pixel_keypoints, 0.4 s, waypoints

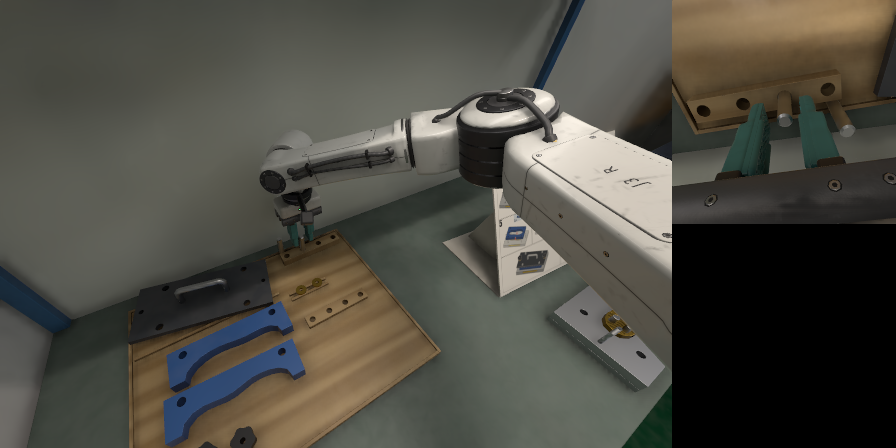R -85 32 663, 0 74 67, -87 33 -37, 29. Base. Head -35 42. Camera 539, 0 -74 -67

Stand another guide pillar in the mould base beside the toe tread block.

R460461503469516495461521511 B500500500 E501500
